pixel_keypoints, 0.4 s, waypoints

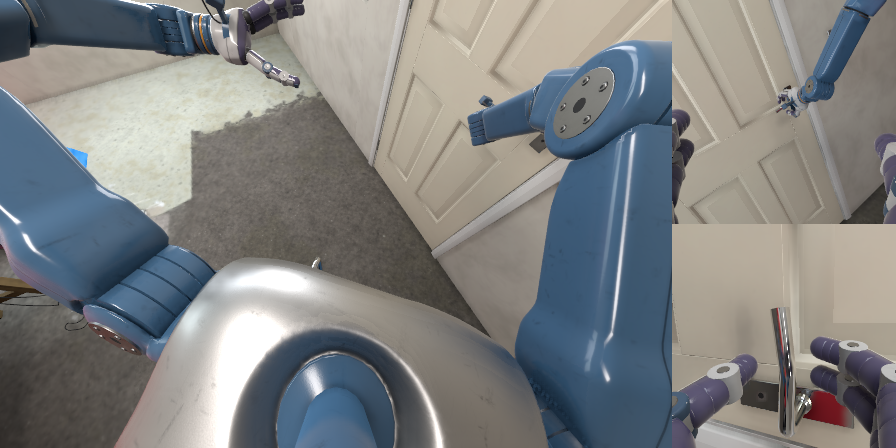R 512 -303 621, 76 -37 54, 30 -53 -79, 37, tips 0 -28 146, 12 27 146, -12 27 146. L -80 -349 431, 100 5 4, -5 100 0, 126, tips 0 75 145, 12 -74 147, -12 -74 147. Camera 1485, -1 -39 -92

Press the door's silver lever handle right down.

R670345566680349543693325562t500506500i500495500m500495500 L396220501
